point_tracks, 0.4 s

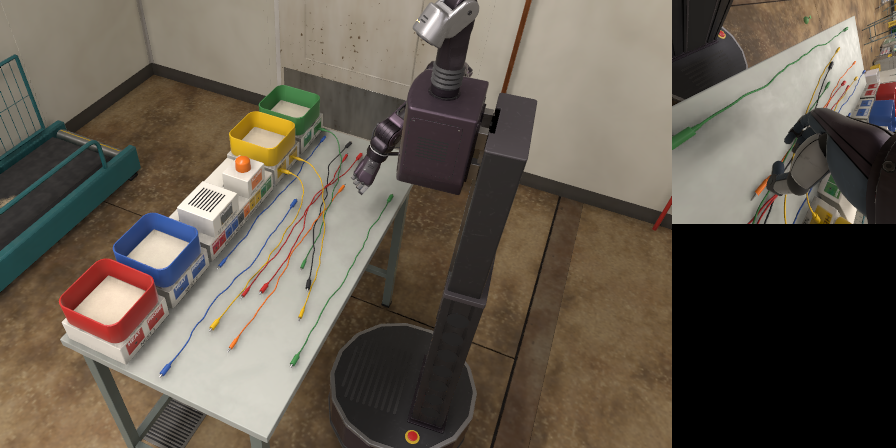R 84 -124 1806, -23 29 93, -40 84 -36, 16, tips 14 19 91, 14 59 92, 6 37 62, -8 34 55, -18 33 50. Base. Camera 1262, 4 -71 -70
0: (373.4, 168.6, 1.694)
1: (364.3, 178.4, 1.812)
2: (359.9, 188.0, 1.799)
3: (0.014, 0.019, 0.091)
4: (0.014, 0.059, 0.092)
5: (0.006, 0.037, 0.062)
6: (-0.008, 0.034, 0.055)
7: (-0.018, 0.033, 0.050)
base: (0.000, 0.000, 0.000)

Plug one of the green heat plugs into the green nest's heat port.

0: (374.3, 167.8, 1.698)
1: (365.1, 177.8, 1.816)
2: (360.6, 187.3, 1.803)
4: (0.014, 0.059, 0.091)
5: (0.006, 0.036, 0.062)
7: (-0.018, 0.033, 0.049)
base: (-0.008, -0.074, -0.001)
